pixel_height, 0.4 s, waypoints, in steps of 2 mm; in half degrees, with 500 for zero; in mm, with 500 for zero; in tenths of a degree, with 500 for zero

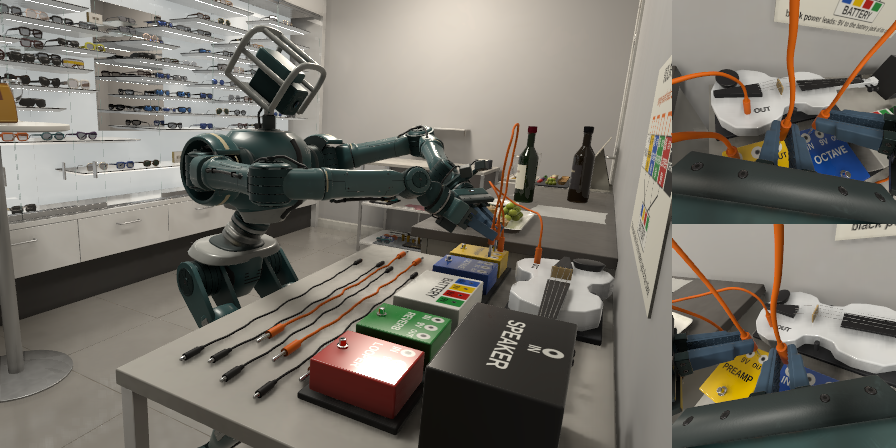R 348 233 1020, 86 51 7, 8 -1 -100, 12. L 382 234 1082, 47 50 -73, -84 -1 -54, 13. Base. Camera 1179, 1 22 98, 100 -4 0

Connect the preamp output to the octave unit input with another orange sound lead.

R487240464500500500488 L493234464500500500488
